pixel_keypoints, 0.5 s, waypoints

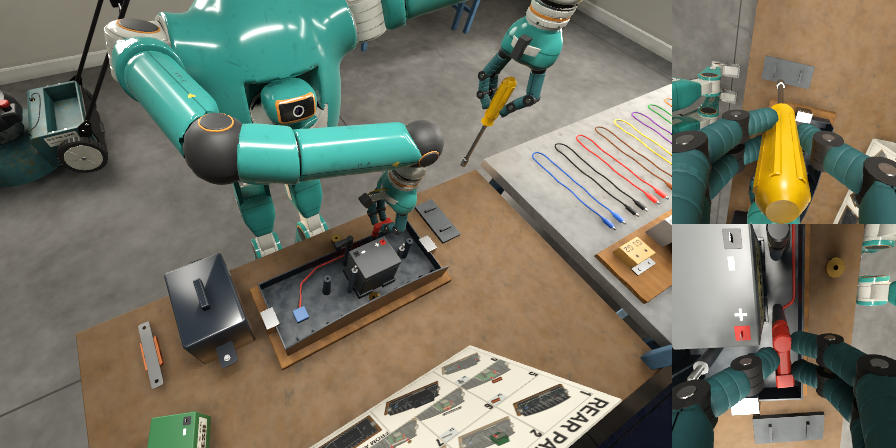R 101 -3 724, -13 53 84, -49 -77 41, 6, tips 0 -11 144, 12 12 146, -12 12 146. L 304 -223 625, -6 55 83, 61 68 -41, 13, tips 0 16 145, 12 -12 145, -12 -16 146. Base. Camera 742, 6 -55 -83

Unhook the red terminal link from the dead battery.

R561447503548502504543493500t500499500i500499500m500499500 L696224500665324504657316495t500479490i500512495m500520491 B499500500
